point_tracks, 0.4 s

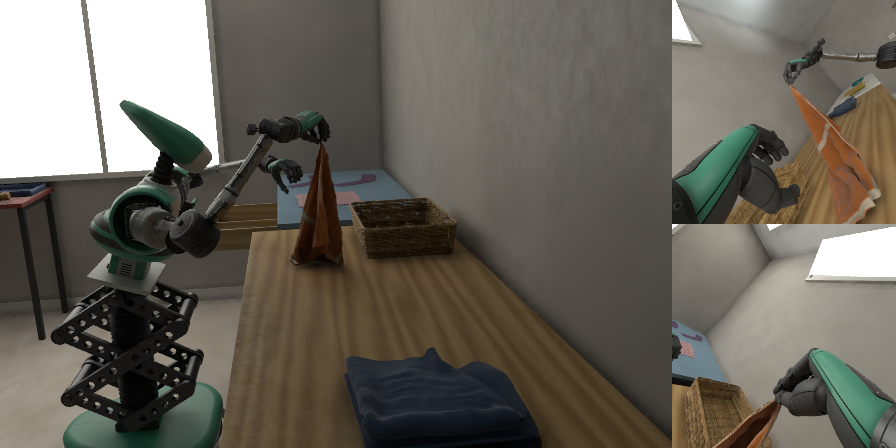R -56 -244 1811, 43 46 78, 30 -88 36, 0, tips 14 43 124, 21 49 125, 3 54 127, -12 47 121, -27 49 109. L -164 -135 2204, 44 81 -39, -37 56 74, 44, tips 15 -18 124, 21 -77 125, 4 -76 125, -12 -77 122, -28 -79 109. Base. Camera 1393, -4 -97 -24
0: (295.4, 112.9, 1.718)
1: (314.3, 140.8, 1.808)
2: (316.5, 135.0, 1.815)
3: (0.014, 0.043, 0.124)
4: (0.021, 0.049, 0.125)
5: (0.003, 0.054, 0.127)
6: (-0.012, 0.047, 0.121)
7: (-0.027, 0.049, 0.109)
10: (274.2, 157.8, 2.252)
11: (285.1, 189.7, 2.228)
12: (290.9, 178.6, 2.181)
13: (0.015, -0.018, 0.124)
14: (0.021, -0.077, 0.125)
15: (0.004, -0.076, 0.125)
16: (-0.012, -0.077, 0.122)
17: (-0.028, -0.079, 0.109)
base: (0.000, 0.000, 0.000)

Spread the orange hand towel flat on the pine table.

0: (295.3, 112.9, 1.718)
1: (314.2, 140.8, 1.808)
2: (316.5, 134.9, 1.815)
3: (0.020, 0.077, 0.106)
4: (0.019, 0.031, 0.116)
5: (0.005, 0.041, 0.120)
6: (-0.012, 0.047, 0.122)
10: (274.2, 157.8, 2.252)
11: (285.0, 189.7, 2.228)
12: (290.9, 178.6, 2.181)
17: (-0.028, -0.080, 0.109)
